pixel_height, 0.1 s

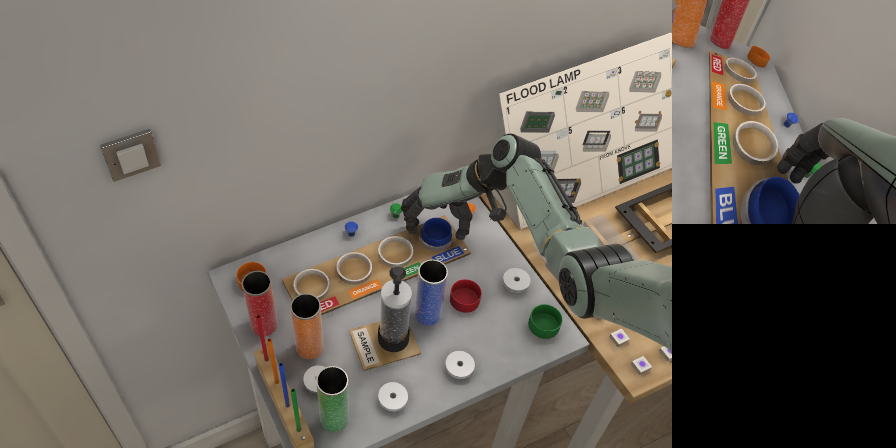R 177 1299 997, -1 100 0, -97 -1 26, 78, tips 20 8 149, 31 104 150, 8 104 150, -13 48 78. Camera 1339, -2 79 61, 100 2 0

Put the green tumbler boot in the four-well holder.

R436227041500500500501t500500500i500500500m500499500r500500501
